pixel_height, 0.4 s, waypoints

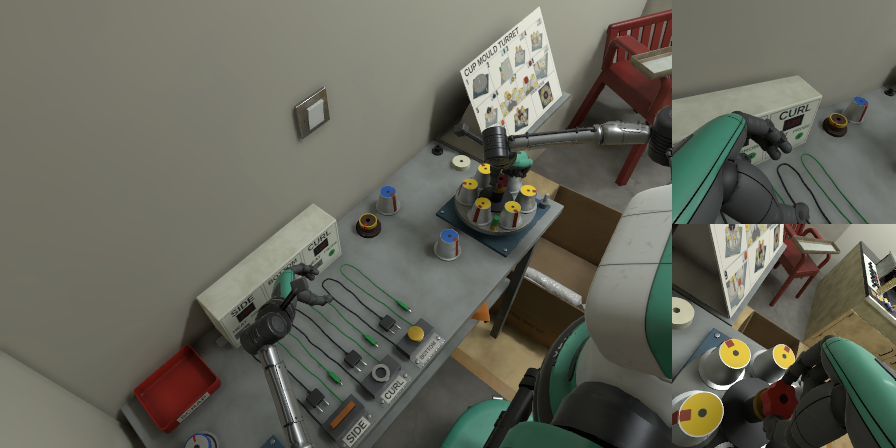R 336 875 809, -1 100 0, 74 1 67, 20, tips 15 22 124, 15 70 125, 7 45 63, -10 42 56, -22 42 51. L -119 837 502, 61 71 35, 50 0 -87, 54, tips 15 -12 125, 24 -81 126, 7 -81 125, -10 -40 66, -22 -39 59. Base. Camera 1000, -8 78 62, 100 10 0

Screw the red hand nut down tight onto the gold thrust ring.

R500179125499566498501t500499500i500501500m500500501r500500500l501499501 L318285163500499500501t500501500i500500500r500500500l500500499 B500499500
